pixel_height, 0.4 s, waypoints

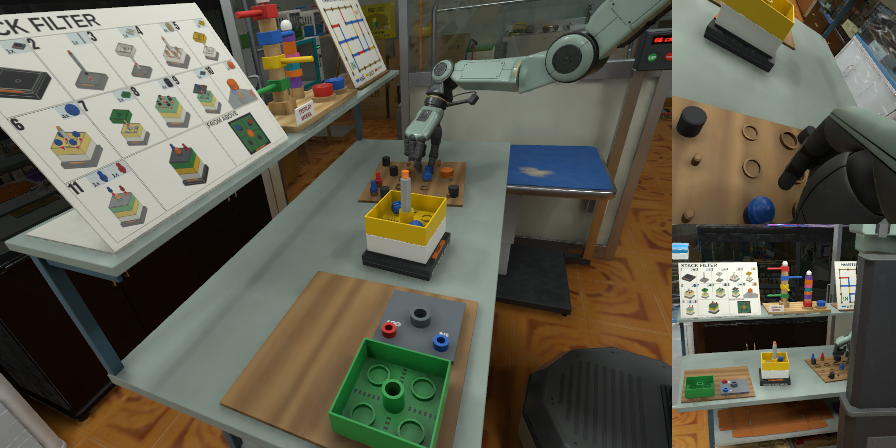R 220 434 1039, 0 100 0, -76 0 -65, 21, tips 20 28 149, 20 84 150, 8 52 89, -13 49 80. Base. Camera 494, -6 50 86, 99 12 0

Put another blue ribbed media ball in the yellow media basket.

R425172035500500500501t500500500i500500500m500500500r500500499 B500500500
